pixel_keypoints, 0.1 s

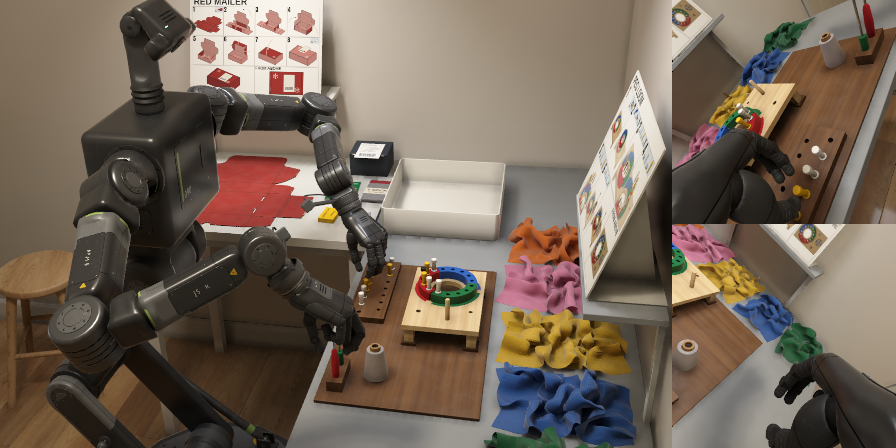R -4 207 1403, 5 89 46, 100 -2 -7, 30, tips 15 24 124, 23 69 126, 6 69 125, -10 40 66, -21 39 59. L 67 104 1879, 6 89 46, -69 -30 66, 22, tips 15 -29 124, 23 -66 125, 6 -65 125, -10 -41 65, -21 -39 59. Base. Camera 1039, -5 -89 -46

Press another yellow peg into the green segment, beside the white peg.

R493589500484678500510678500t500500500m500499500r500500500l499500500 L527500502522563503535574500t500500500i500500500m500500500r500500500l500500500 B500500500
